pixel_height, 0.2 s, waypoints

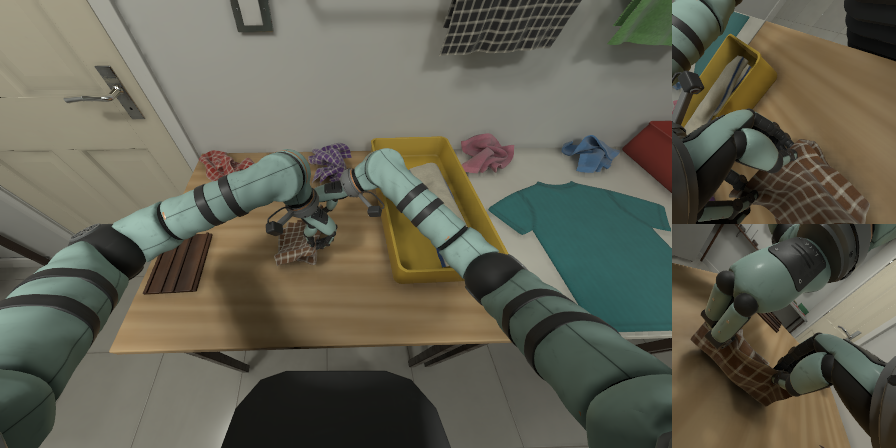R -49 479 381, -31 95 -1, -95 -31 0, 0, tips 14 37 103, 18 46 105, 4 46 104. L -49 479 297, -31 95 0, -95 -31 0, 0, tips 15 -36 103, 19 -47 104, 5 -46 104. Base. Head 0 46. Camera 551, 0 81 59, 100 0 0

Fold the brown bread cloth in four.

R320216062500500504500t503528484i498480490m500491495 L319245063500500504500t503473484i497520490m500509495 B500500500
